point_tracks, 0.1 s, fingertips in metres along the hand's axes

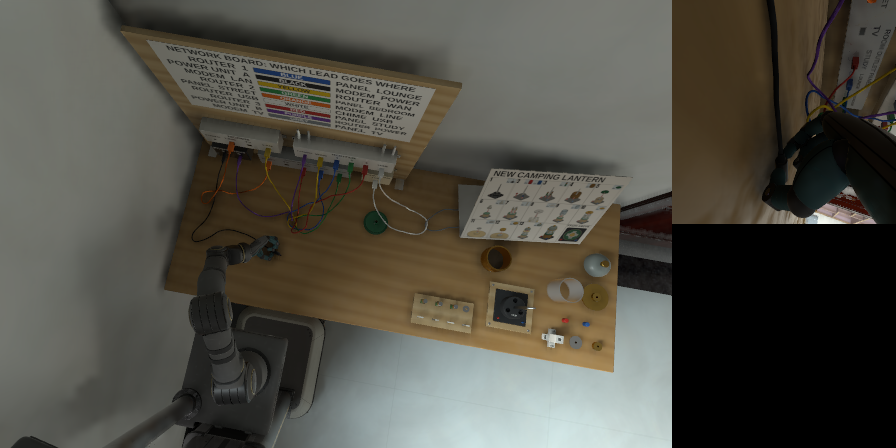R -206 97 1358, 61 46 65, 48 -86 17, 6, tips 14 26 90, 15 54 91, 5 36 62. Base. Camera 1356, 1 -19 -98
0: (249.0, 235.9, 1.281)
1: (273.1, 254.6, 1.356)
2: (277.0, 248.0, 1.360)
3 thumb: (0.014, 0.026, 0.090)
4 index: (0.015, 0.054, 0.091)
5 middle: (0.005, 0.036, 0.062)
base: (0.000, 0.000, 0.000)

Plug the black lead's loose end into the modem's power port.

0: (249.0, 236.3, 1.284)
1: (273.4, 254.6, 1.359)
2: (276.6, 249.0, 1.363)
3 thumb: (0.015, 0.028, 0.090)
4 index: (0.015, 0.050, 0.091)
5 middle: (0.005, 0.036, 0.063)
